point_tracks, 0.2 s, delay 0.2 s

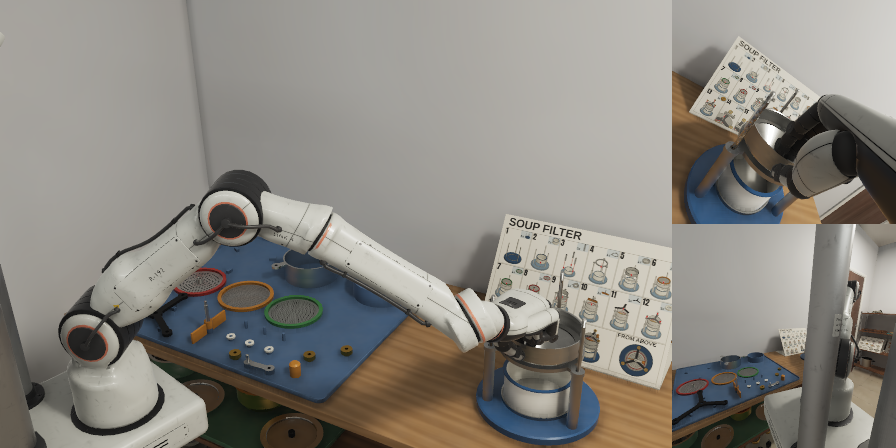R 359 239 1456, 31 69 65, 63 -66 41, 0, tips 20 54 175, 33 74 177, 10 73 178, -14 61 80, -31 60 72. Base. Camera 1036, -4 -90 -42
0: (511.0, 308.4, 1.377)
1: (518.2, 350.6, 1.451)
2: (523.6, 343.1, 1.460)
3: (0.020, 0.054, 0.175)
4: (0.033, 0.074, 0.177)
5: (0.010, 0.073, 0.178)
6: (-0.014, 0.061, 0.080)
7: (-0.031, 0.060, 0.072)
base: (0.000, 0.000, 0.000)

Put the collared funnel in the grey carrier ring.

0: (511.8, 310.4, 1.378)
1: (518.4, 352.7, 1.452)
2: (523.9, 345.2, 1.460)
3: (0.024, 0.083, 0.163)
4: (0.030, 0.061, 0.172)
5: (0.007, 0.052, 0.165)
6: (-0.014, 0.061, 0.079)
